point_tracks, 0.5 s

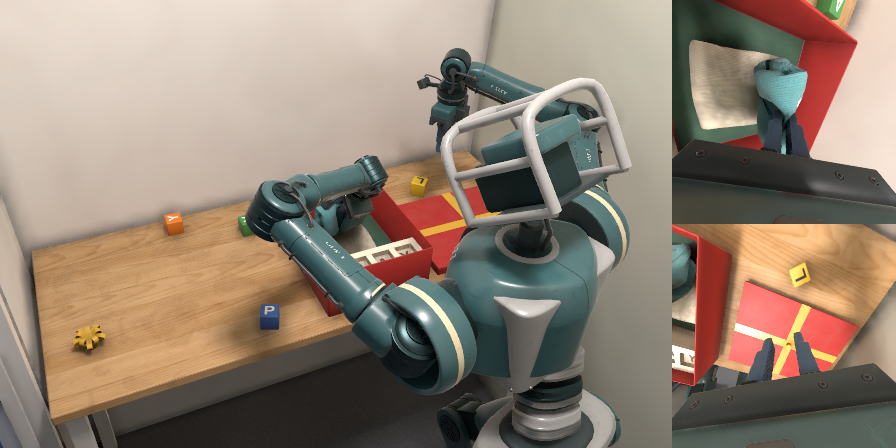R 265 -196 1607, -3 78 62, 55 -51 67, 28. L 14 -42 1527, -26 29 92, -31 -93 20, 7. Base. Camera 1033, 2 -79 -61
0: (449.6, 99.2, 1.533)
1: (438.6, 147.4, 1.591)
2: (447.1, 139.1, 1.623)
10: (356.0, 187.5, 1.416)
11: (339.1, 199.5, 1.530)
12: (342.7, 210.2, 1.524)
base: (0.000, 0.000, 0.000)

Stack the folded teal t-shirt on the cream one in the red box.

10: (356.6, 195.5, 1.420)
11: (341.8, 212.7, 1.531)
12: (345.3, 221.9, 1.523)
